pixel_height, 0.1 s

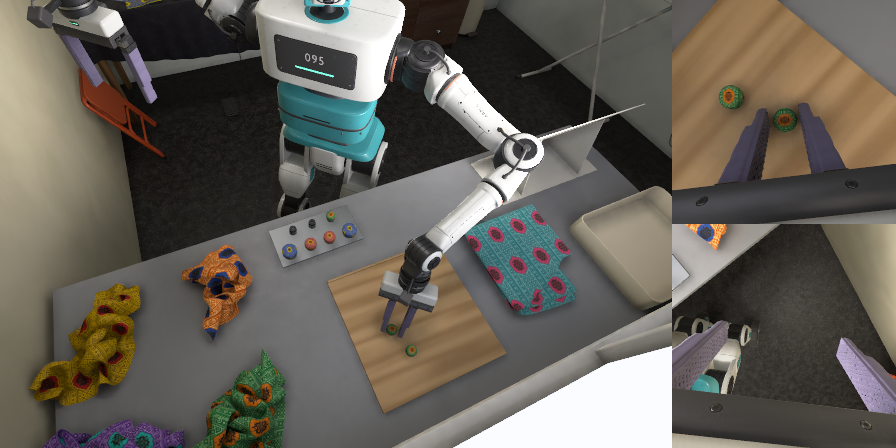R -442 530 661, 0 100 0, -94 0 34, 128. L 189 927 252, -13 92 -38, -95 0 31, 35. Base. Camera 954, 4 85 52, 100 -5 0

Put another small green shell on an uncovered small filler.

R121086424 L392328027500500500489 B500500500
